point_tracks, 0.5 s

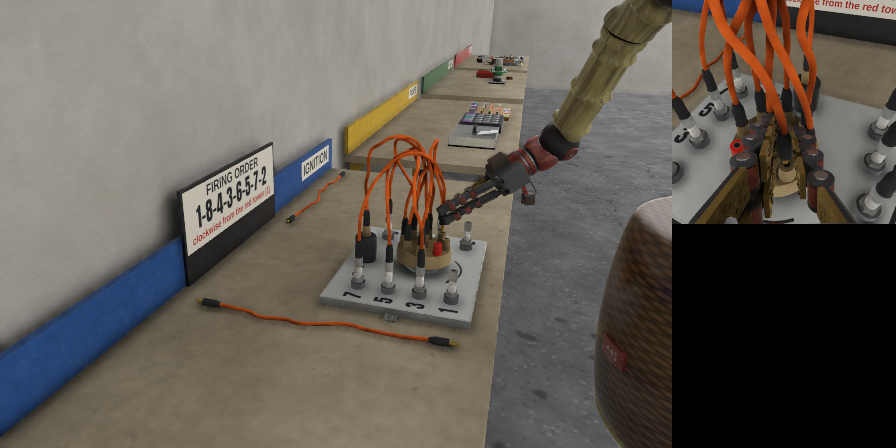R 244 -30 1224, -84 53 11, -11 -37 92, 13. Base. Camera 572, 1 -93 -37
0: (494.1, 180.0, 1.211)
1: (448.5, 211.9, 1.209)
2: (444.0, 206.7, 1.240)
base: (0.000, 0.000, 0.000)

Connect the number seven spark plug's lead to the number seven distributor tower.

0: (493.8, 185.6, 1.216)
1: (447.0, 215.7, 1.220)
2: (444.4, 212.4, 1.238)
